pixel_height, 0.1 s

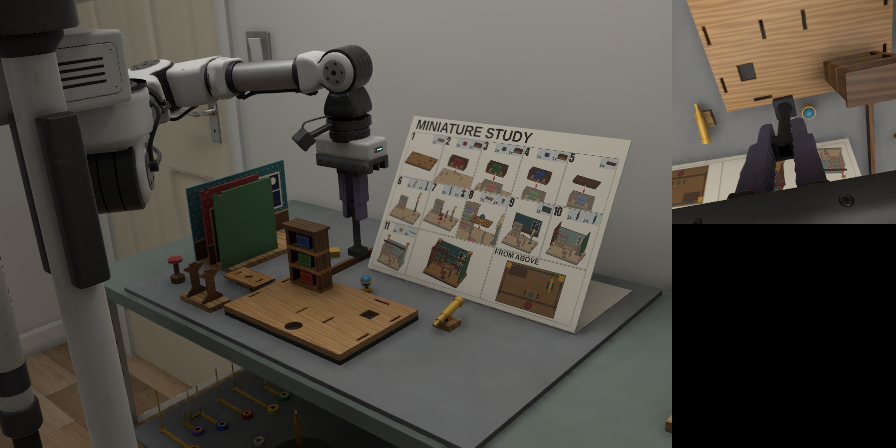R 6 363 1103, 1 100 0, -73 0 68, 15. Base. Camera 543, -2 33 94, 100 7 0

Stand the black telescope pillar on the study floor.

R361231161499502500485 B500500500
